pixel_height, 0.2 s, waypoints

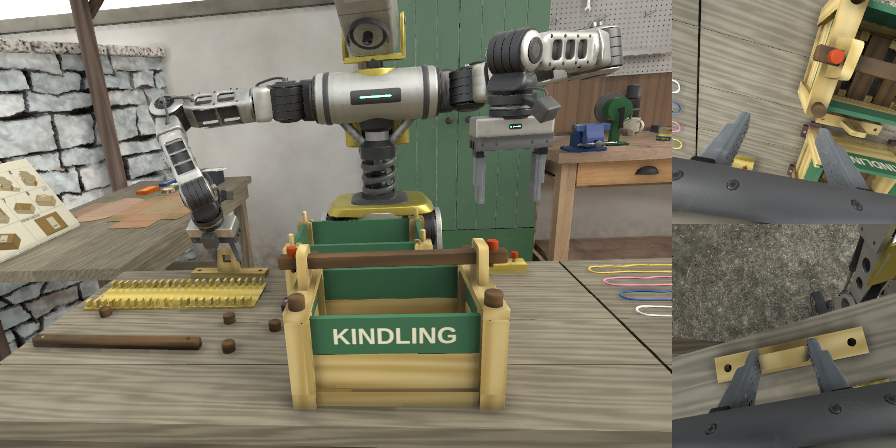R -298 379 1009, 7 88 47, 99 0 -16, 50. L 258 176 664, 0 100 0, -100 0 7, 73. Base. Camera 433, -2 30 95, 100 7 0

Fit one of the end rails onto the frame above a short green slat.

R226252060500500500490 B500500500
